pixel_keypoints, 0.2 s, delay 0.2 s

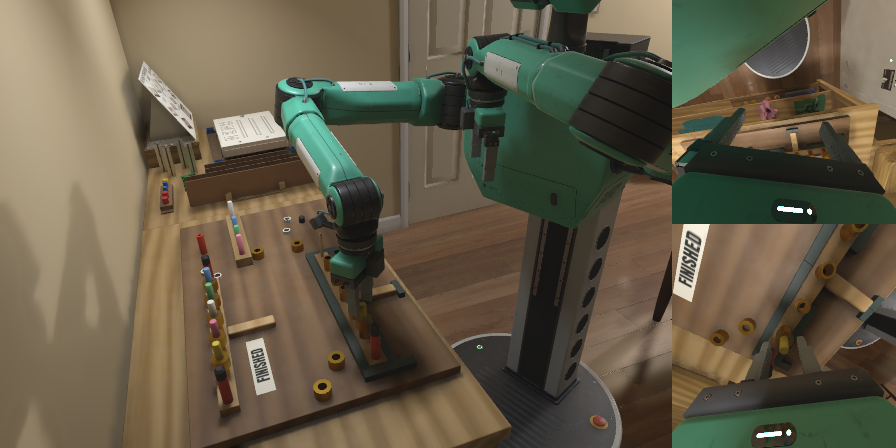R 45 144 862, 7 87 49, 52 -46 72, 38. L 295 -124 944, 8 86 50, -5 51 -86, 110. Base. Camera 678, -8 -86 -50

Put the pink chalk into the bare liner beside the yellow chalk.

R482476547491568545486548542 L648320501651427500637389501 B500500500
